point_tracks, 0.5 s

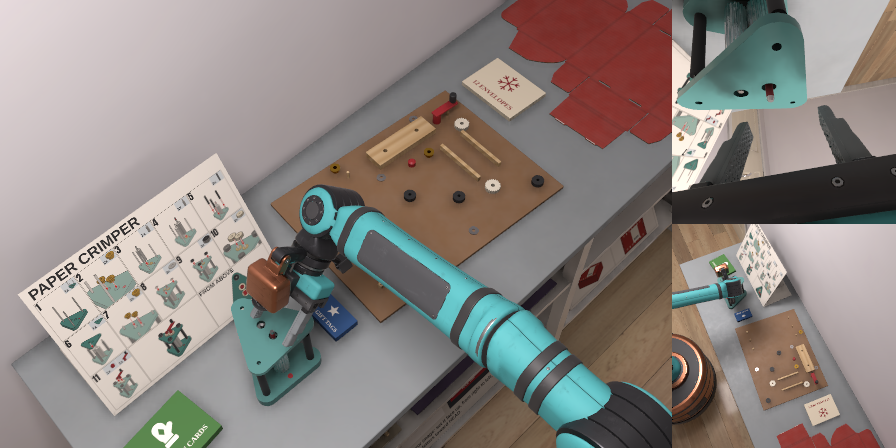R -104 169 1369, -44 84 33, 72 55 -43, 68. Camera 1403, -7 -57 -82
0: (303.5, 265.3, 1.330)
1: (255.0, 308.4, 1.388)
2: (291.0, 340.0, 1.350)

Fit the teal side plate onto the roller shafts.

0: (336.0, 242.1, 1.349)
1: (284.1, 282.5, 1.407)
2: (306.3, 313.9, 1.344)
